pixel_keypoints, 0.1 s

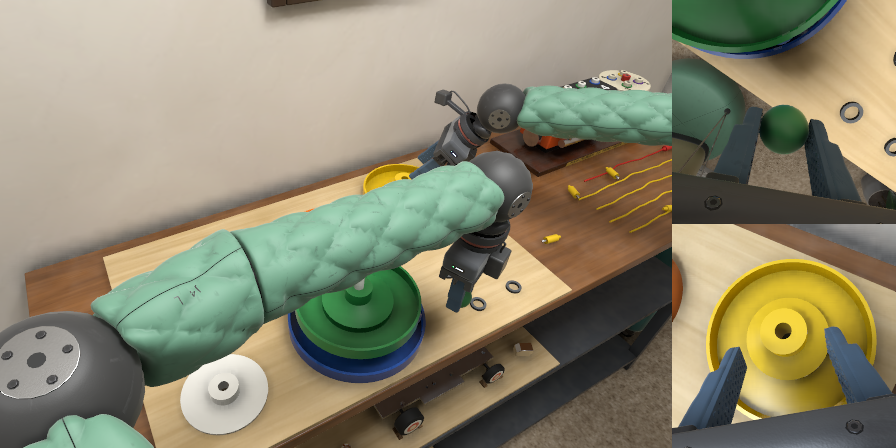R 179 -122 1028, -59 42 68, 36 -62 70, 62. L 191 107 744, -3 74 68, 59 -53 60, 34. Camera 686, 3 -74 -67

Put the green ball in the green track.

R627366500 L630524466619595468607628468
